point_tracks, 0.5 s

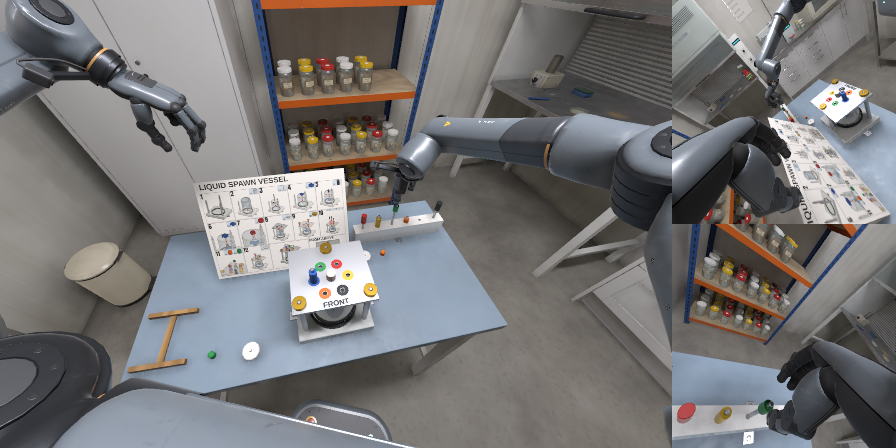R 192 -90 724, 0 68 74, 32 -70 64, 38, tips 17 20 124, 26 74 125, 6 74 124, -13 40 67. L -330 -170 501, 0 67 74, -99 13 -11, 40, tips 16 -18 123, 26 -75 125, 6 -75 125, -13 -40 67. Base. Head 10 48. Camera 670, 0 -67 -74
0: (406.4, 159.5, 0.635)
1: (396.0, 199.7, 0.705)
2: (398.9, 188.0, 0.742)
3: (0.017, 0.020, 0.124)
4: (0.026, 0.074, 0.125)
5: (0.006, 0.074, 0.124)
6: (-0.013, 0.040, 0.067)
10: (145.7, 79.5, 0.411)
11: (164.5, 144.2, 0.497)
12: (194.4, 141.7, 0.504)
13: (0.016, -0.018, 0.123)
14: (0.026, -0.075, 0.125)
15: (0.006, -0.075, 0.125)
16: (-0.013, -0.040, 0.067)
base: (0.000, 0.000, 0.000)
head: (0.179, 0.839)

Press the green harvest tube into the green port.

0: (403.8, 169.8, 0.659)
1: (394.5, 205.8, 0.734)
2: (396.5, 197.7, 0.760)
3: (0.017, 0.029, 0.124)
4: (0.026, 0.064, 0.125)
5: (0.006, 0.064, 0.124)
10: (145.8, 79.4, 0.411)
11: (164.5, 144.1, 0.497)
12: (194.6, 141.6, 0.504)
13: (0.017, -0.018, 0.123)
